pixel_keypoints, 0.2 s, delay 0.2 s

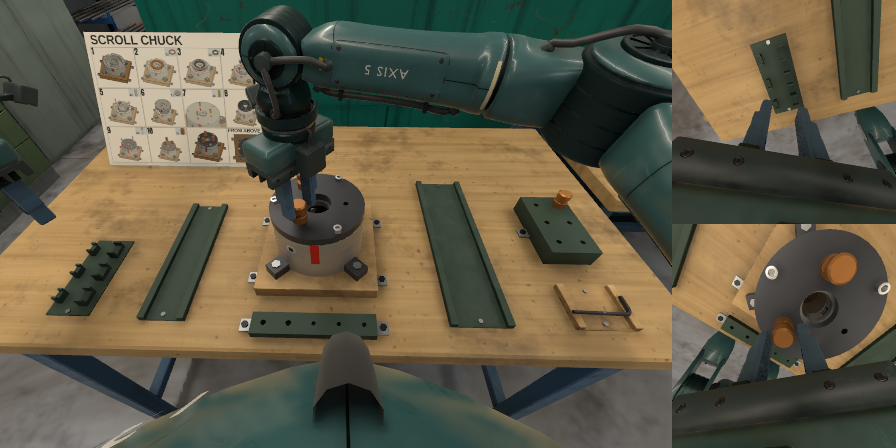R -55 -30 450, 1 69 73, 65 -55 52, 32. L -433 -21 435, 0 67 74, 86 38 -35, 29. Base. Head 2 47. Camera 1331, 0 -68 -73

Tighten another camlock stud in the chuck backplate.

R453360498452475515471461486 L133367500
